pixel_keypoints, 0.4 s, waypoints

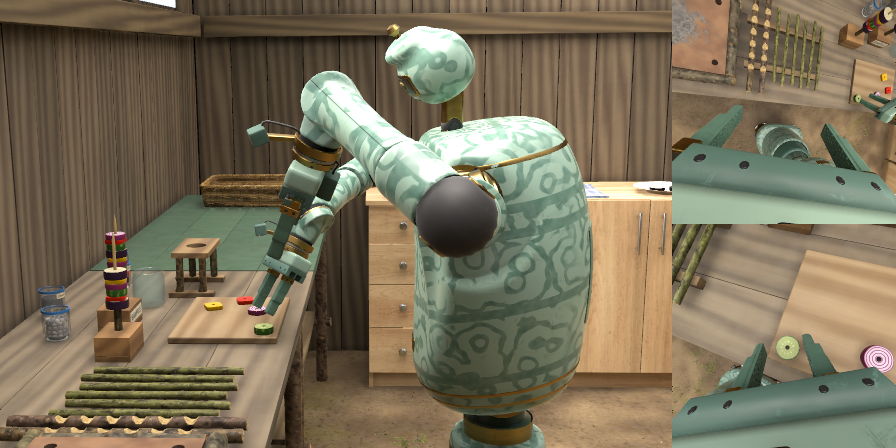R -146 167 1803, -46 88 -9, -49 -16 86, 51. L -75 12 1283, -34 84 43, 15 -40 90, 110. Base. Camera 586, -1 -98 -19

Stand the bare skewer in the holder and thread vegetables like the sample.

R454571504434654505421641502 L475404500 B500500500
